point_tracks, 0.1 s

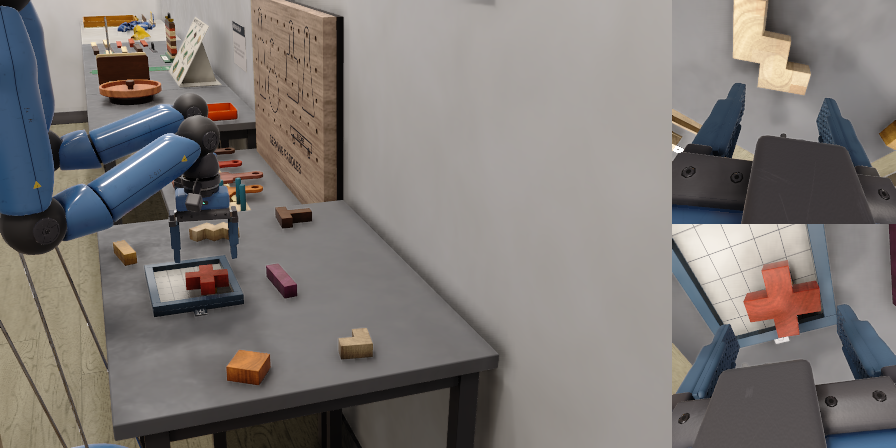R -245 53 1410, -1 93 37, 98 -7 19, 94. L -313 -37 1701, 0 93 36, -64 28 -71, 69. Base. Camera 653, 0 -93 -36
0: (200.9, 191.0, 1.366)
1: (173.8, 253.6, 1.399)
2: (235.0, 249.1, 1.421)
10: (193.1, 155.8, 1.658)
11: (181.4, 212.1, 1.670)
12: (211.8, 201.7, 1.733)
base: (0.000, 0.000, 0.000)

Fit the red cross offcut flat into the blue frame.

0: (200.7, 192.4, 1.367)
1: (173.6, 255.1, 1.400)
2: (235.0, 250.4, 1.422)
10: (193.1, 155.8, 1.658)
11: (181.5, 212.1, 1.670)
12: (211.8, 201.7, 1.733)
